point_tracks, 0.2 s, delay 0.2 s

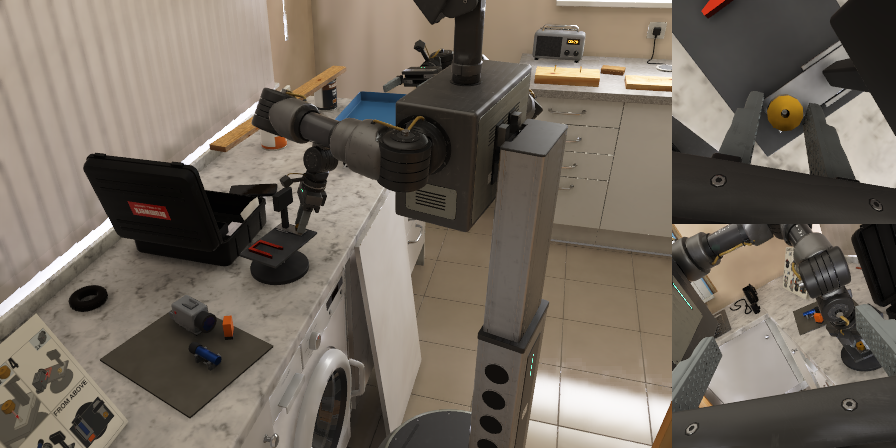R 192 -385 1755, -64 47 -61, -74 -15 66, 110. L -102 2 1770, -29 86 43, -19 -49 85, 34. Base. Camera 1927, -5 -86 -51
0: (426.0, 73.0, 1.828)
1: (421.8, 87.1, 1.712)
2: (384.6, 86.7, 1.798)
10: (311.0, 186.9, 1.719)
11: (298.1, 219.3, 1.793)
12: (300.7, 228.6, 1.747)
base: (0.000, 0.000, 0.000)

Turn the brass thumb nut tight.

0: (426.0, 73.0, 1.827)
1: (421.8, 87.1, 1.712)
2: (384.6, 86.7, 1.797)
10: (308.2, 192.3, 1.692)
11: (303.1, 220.8, 1.784)
12: (294.5, 227.7, 1.753)
